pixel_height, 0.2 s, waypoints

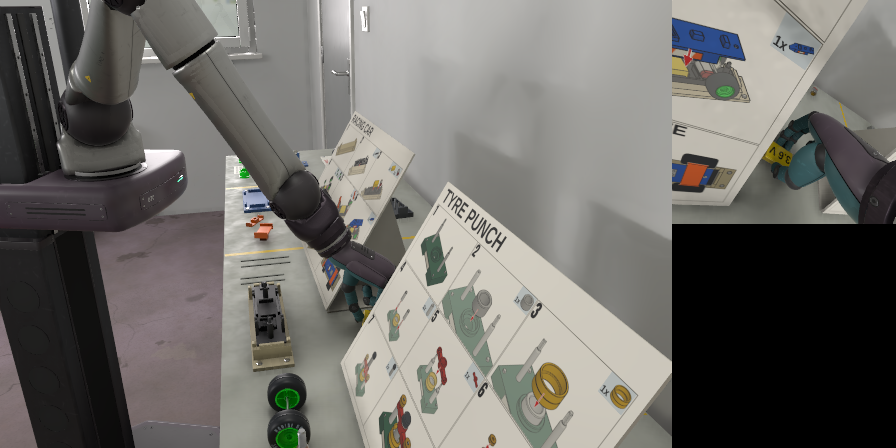R 46 461 802, 0 100 0, 100 0 -9, 25, tips 15 26 124, 23 66 125, 7 66 125, -10 40 61, -21 39 55. Base. Camera 482, -1 35 93, 100 3 0

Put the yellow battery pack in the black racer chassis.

R372306034500500500485t501513497i499494498m500494497r500500497l500500498 B500500500
